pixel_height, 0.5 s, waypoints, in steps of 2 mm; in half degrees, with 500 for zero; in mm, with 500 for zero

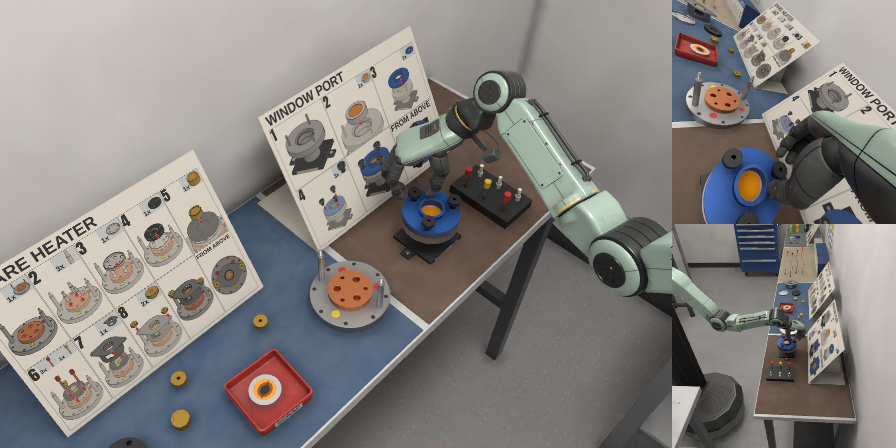R 151 907 864, 0 100 1, -100 0 8, 37, tips 19 29 149, 31 84 150, 8 84 150, -13 48 79. Camera 1899, 0 76 65, 100 0 0

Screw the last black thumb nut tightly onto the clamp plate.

R414188496499434500499t499500500m500501500r500500500
